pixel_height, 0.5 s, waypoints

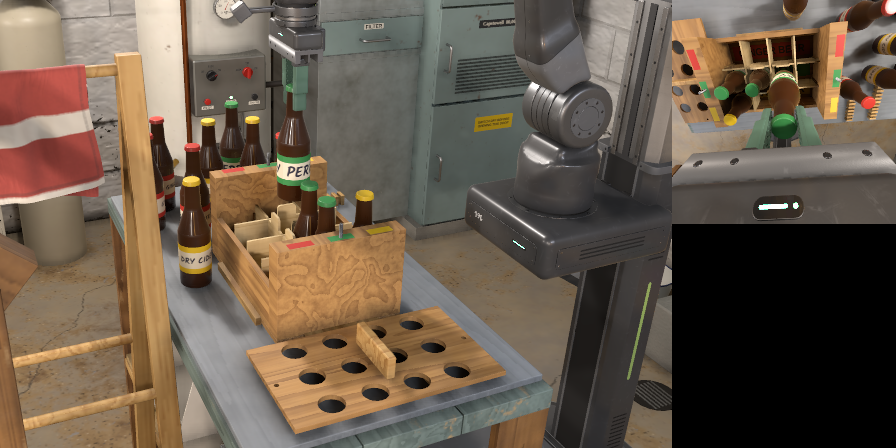R -53 407 1276, 0 100 0, -42 0 91, 29. Base. Camera 741, 1 44 90, 100 -3 0

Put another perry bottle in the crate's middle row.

R292152242500500500490 B500500500
